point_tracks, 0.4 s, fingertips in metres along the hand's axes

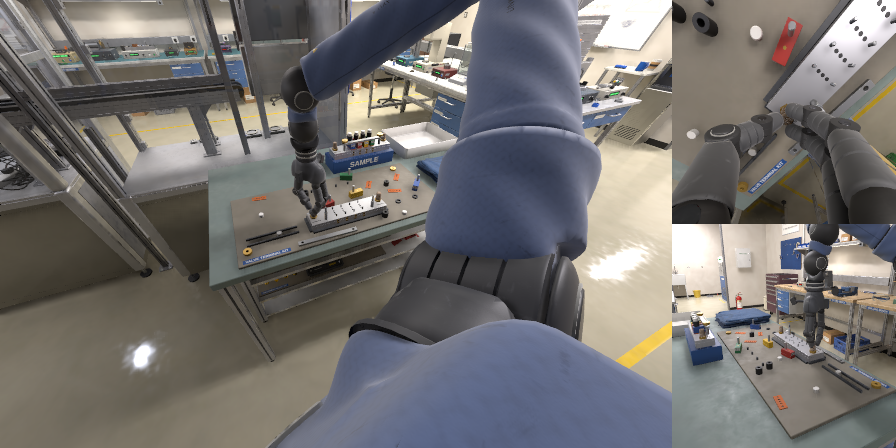R -83 -61 774, 0 72 70, 85 36 -38, 1, tips 0 -12 176, 15 11 178, -15 13 178. Base. Head -48 44. Camera 585, 0 -72 -70
0: (307.4, 174.2, 0.691)
1: (307.9, 204.0, 0.778)
2: (313.0, 206.1, 0.770)
3 thumb: (0.000, -0.012, 0.176)
4 index: (0.015, 0.011, 0.178)
5 middle: (-0.015, 0.013, 0.178)
base: (0.000, 0.000, 0.000)
head: (-0.839, 0.766)

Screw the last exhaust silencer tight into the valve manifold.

0: (308.6, 173.9, 0.693)
1: (311.0, 202.8, 0.784)
2: (311.9, 206.5, 0.770)
3 thumb: (0.000, -0.009, 0.175)
4 index: (0.015, 0.008, 0.177)
5 middle: (-0.015, 0.009, 0.177)
head: (-0.838, 0.766)
